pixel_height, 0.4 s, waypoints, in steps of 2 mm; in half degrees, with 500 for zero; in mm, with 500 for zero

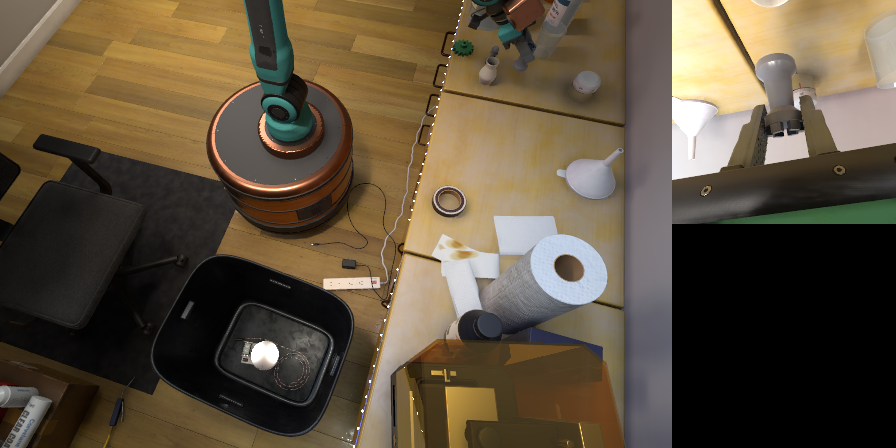R 457 733 800, 65 74 -17, 25 0 97, 31. Camera 1707, -3 91 41, 100 4 0

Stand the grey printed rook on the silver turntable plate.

R525051489500502500469
